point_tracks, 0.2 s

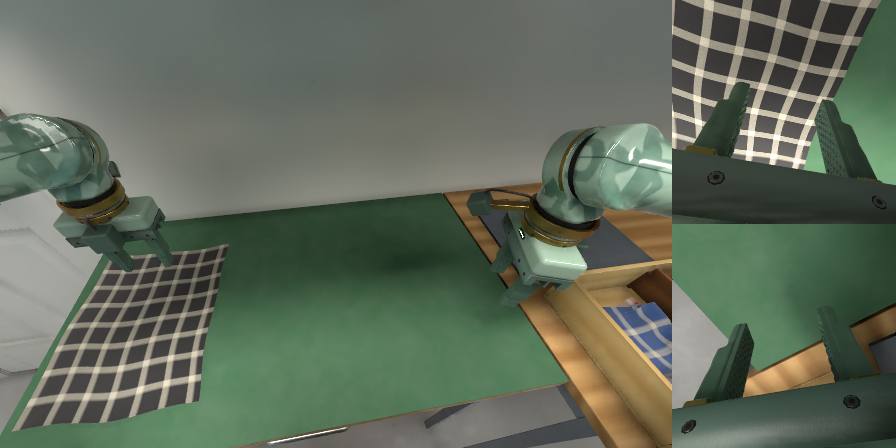R 261 90 412, 0 70 71, 19 -70 69, 51. L -323 63 454, -1 70 71, 99 -12 12, 52. Base. Head -10 46. Camera 492, 0 -69 -72
0: (547.4, 227.7, 0.327)
1: (509.3, 301.8, 0.387)
2: (497.7, 262.8, 0.436)
10: (102.9, 208.1, 0.368)
11: (168.7, 257.1, 0.458)
12: (123.4, 262.9, 0.449)
base: (0.000, 0.000, 0.000)
head: (-0.176, 0.802)

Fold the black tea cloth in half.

0: (548.1, 227.9, 0.326)
1: (509.8, 302.0, 0.387)
2: (498.0, 263.0, 0.436)
10: (116.6, 206.7, 0.370)
11: (179.5, 255.8, 0.460)
12: (134.6, 261.4, 0.451)
base: (0.000, 0.015, -0.002)
